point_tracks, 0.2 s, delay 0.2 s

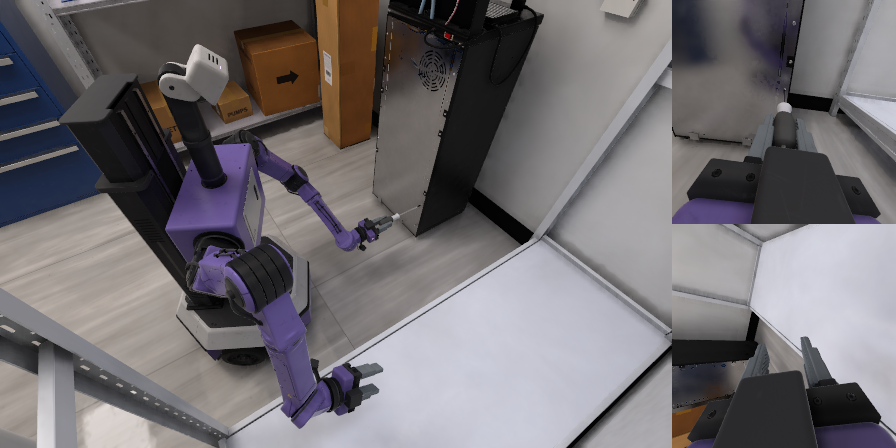R 96 388 807, 80 4 60, -16 98 14, 47. L 223 -11 1412, 86 -40 32, 51 67 -54, 29. Base. Camera 1312, -3 -65 -76
0: (334.9, 390.6, 0.735)
1: (375.5, 365.5, 0.803)
2: (370.9, 389.8, 0.812)
10: (363.0, 231.6, 1.374)
11: (389.1, 224.3, 1.399)
12: (382.4, 216.8, 1.425)
base: (0.000, 0.000, 0.000)

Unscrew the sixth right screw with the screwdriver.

10: (363.2, 231.1, 1.373)
11: (388.7, 223.0, 1.400)
12: (383.3, 216.9, 1.421)
